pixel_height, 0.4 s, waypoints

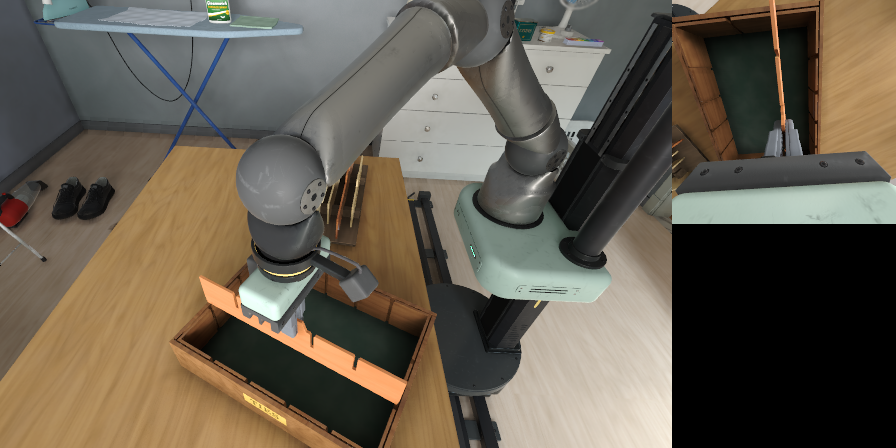R -37 398 250, 0 100 0, -47 0 -88, 3. Camera 547, 3 67 75, 100 -5 0

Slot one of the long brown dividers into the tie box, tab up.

R293333120500499500497
